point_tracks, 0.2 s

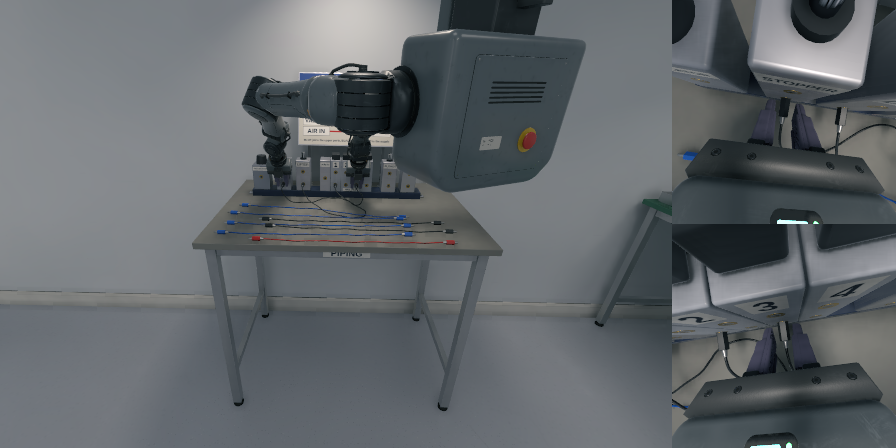R 87 -168 1344, -1 56 83, 100 2 0, 25. L -227 -177 1344, -1 56 83, 100 2 -1, 26. Base. Camera 504, 2 -90 -44
0: (357.5, 163.5, 1.244)
1: (350.1, 183.4, 1.344)
2: (360.7, 183.7, 1.344)
10: (277.6, 161.0, 1.244)
11: (287.0, 181.5, 1.344)
12: (276.3, 181.3, 1.344)
base: (0.000, 0.000, 0.000)

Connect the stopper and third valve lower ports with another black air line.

0: (357.4, 163.3, 1.244)
1: (350.2, 183.3, 1.343)
2: (360.6, 183.5, 1.343)
10: (277.4, 160.6, 1.243)
11: (286.9, 181.1, 1.342)
12: (276.0, 180.9, 1.343)
